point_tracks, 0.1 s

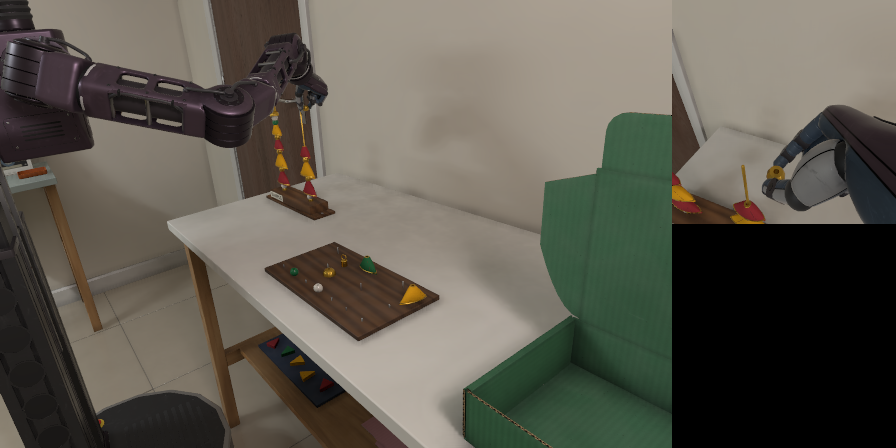R -74 -297 1177, -24 60 76, 83 -27 48, 5, tips 13 26 105, 13 50 106, 6 38 55, -8 35 49, -18 35 44. Base. Camera 458, -9 -92 -38
0: (315.5, 63.4, 1.086)
1: (300.9, 105.3, 1.171)
2: (309.7, 103.8, 1.183)
3: (0.013, 0.026, 0.105)
4: (0.013, 0.050, 0.106)
5: (0.006, 0.038, 0.055)
6: (-0.008, 0.035, 0.049)
7: (-0.018, 0.035, 0.044)
base: (0.000, 0.000, 0.000)

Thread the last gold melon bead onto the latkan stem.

0: (314.7, 63.0, 1.108)
1: (301.2, 104.1, 1.194)
2: (307.9, 102.9, 1.204)
3: (0.014, 0.037, 0.102)
4: (0.015, 0.039, 0.102)
5: (0.006, 0.038, 0.054)
6: (-0.008, 0.036, 0.048)
